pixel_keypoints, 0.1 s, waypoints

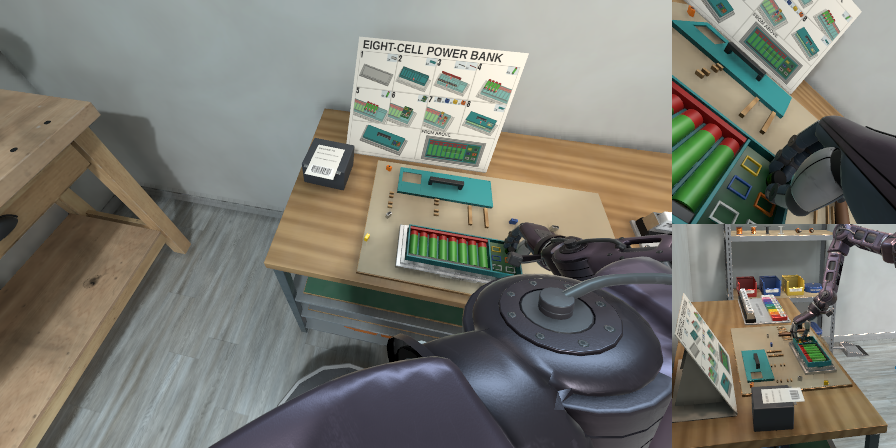R 390 56 627, 1 46 89, 25 -86 44, 9, tips 12 27 104, 20 48 105, 4 49 105, -8 36 47, -18 35 42. Base. Camera 613, 0 -55 -84

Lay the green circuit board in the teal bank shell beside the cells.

R708500500673548497673525503t500495500i500504500m500505500r500499501l501499500 B500500500
